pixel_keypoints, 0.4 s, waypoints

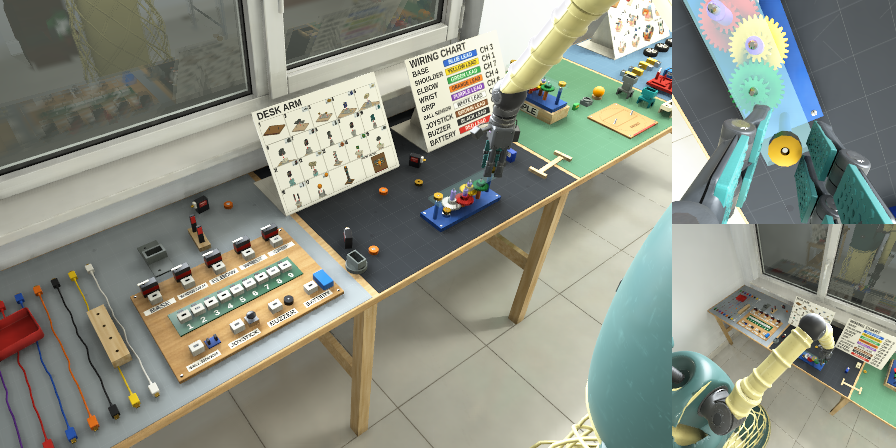R 446 -163 1562, 0 75 66, 6 -66 75, 32. Base. Camera 1017, 0 -75 -66

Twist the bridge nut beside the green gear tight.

R662361501657422501651407501
